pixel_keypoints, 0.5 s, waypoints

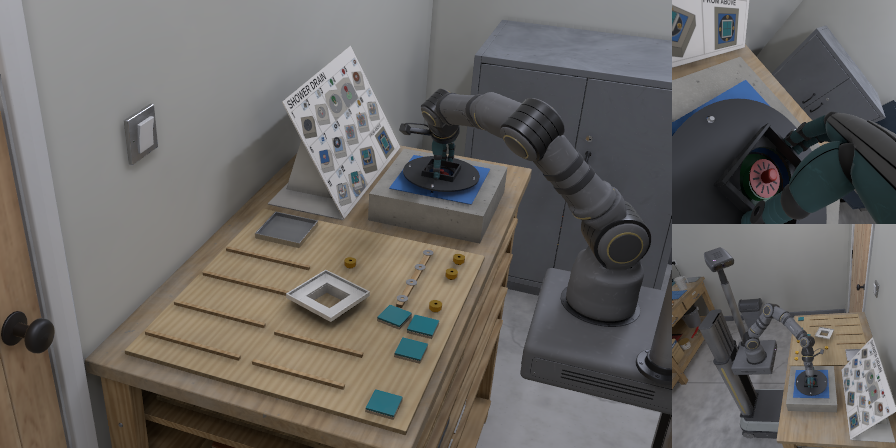R 243 -130 1917, -1 87 50, 37 -46 81, 68, tips 13 -1 105, 18 80 106, 3 80 105. Base. Camera 947, 2 -86 -50

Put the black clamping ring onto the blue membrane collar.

R607347502599429506608410499t503542496i499471498m500484498 B500499500
